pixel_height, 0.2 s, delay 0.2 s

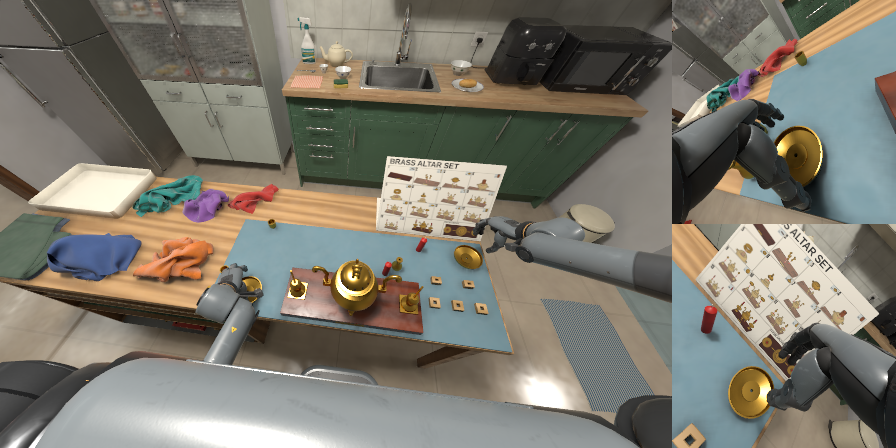R 499 634 412, 0 100 4, -15 -4 99, 52, tips 17 12 123, 27 81 125, 6 81 125, -13 40 67. L -304 720 281, -1 100 4, 37 4 -93, 96, tips 17 19 119, 30 -112 120, 6 -113 122, -19 -113 118. Base. Camera 772, 0 80 60, 100 0 0

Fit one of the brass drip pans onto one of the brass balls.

R483239138500500500501t500500500i500500500r500500499 L246289023500501500500t500500499i500500500m500500500r500500500
